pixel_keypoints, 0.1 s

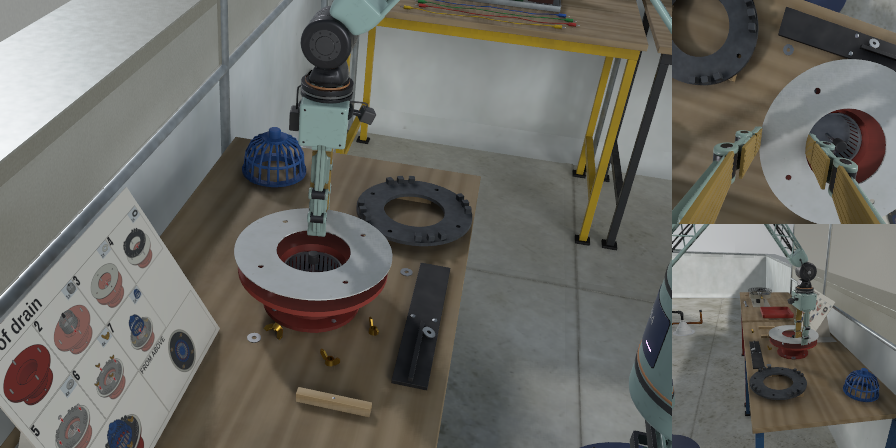R -32 -22 1477, -7 84 54, -7 53 -84, 72. Base. Camera 931, 5 -83 -55

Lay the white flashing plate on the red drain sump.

R486397502484465500480499505 B500500500
